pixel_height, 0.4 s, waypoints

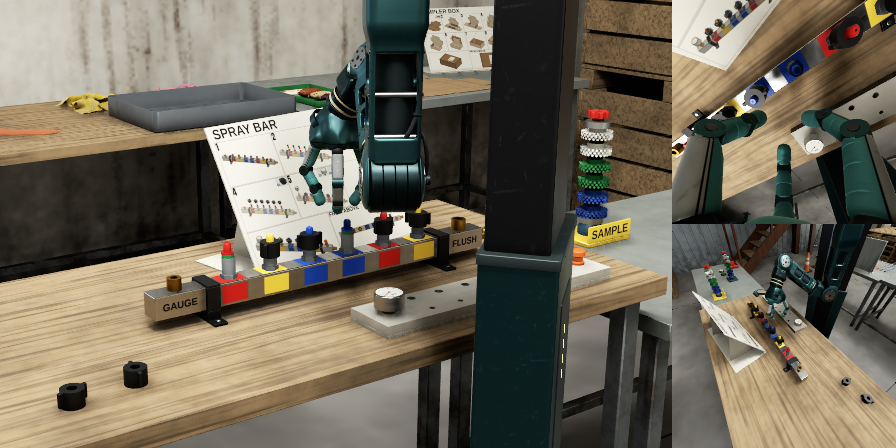R 3 472 1747, 1 100 1, 87 0 -49, 48, tips 0 -32 152, 28 16 152, -27 16 152. Base. Camera 647, 0 28 96, 100 0 0

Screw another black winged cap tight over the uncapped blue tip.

R270234145499463501501t500500500i500500500m499500500 B500500500
